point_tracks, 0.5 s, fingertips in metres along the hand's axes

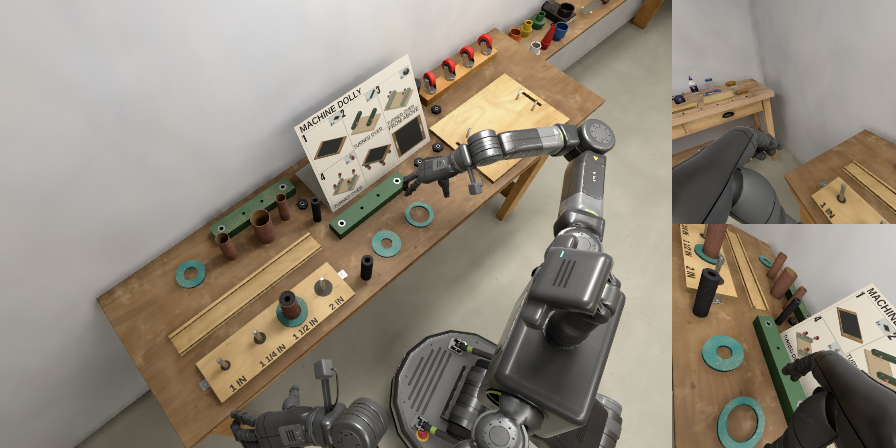R 252 -88 1244, 1 46 89, -99 -9 5, 95, tips 15 -9 124, 23 102 126, 6 102 126, -10 40 66, -21 39 60. L -129 333 831, -36 0 93, 88 -32 34, 96, tips 15 12 123, 21 -106 124, 4 -106 125, -13 -107 122, -28 -104 102. Base. Camera 1200, -3 -46 -89
0: (434.0, 166.6, 1.137)
1: (446.6, 193.1, 1.241)
2: (404.9, 189.5, 1.247)
3 thumb: (0.015, -0.009, 0.124)
4 index: (0.023, 0.102, 0.126)
5 middle: (0.006, 0.102, 0.126)
6 ring: (-0.010, 0.040, 0.066)
7 little: (-0.021, 0.039, 0.060)
10: (281.1, 430.4, 0.718)
11: (293.9, 388.8, 0.850)
12: (235.2, 417.3, 0.811)
13 thumb: (0.015, 0.012, 0.123)
14 index: (0.021, -0.106, 0.124)
15 middle: (0.004, -0.106, 0.125)
16 ring: (-0.013, -0.107, 0.122)
17 little: (-0.028, -0.104, 0.102)
base: (0.000, 0.000, 0.000)

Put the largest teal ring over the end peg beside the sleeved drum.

0: (429.1, 181.3, 1.198)
1: (441.5, 205.3, 1.302)
2: (401.7, 202.0, 1.308)
4 index: (0.023, 0.103, 0.126)
10: (281.0, 430.5, 0.719)
11: (293.8, 388.8, 0.850)
12: (235.2, 417.3, 0.811)
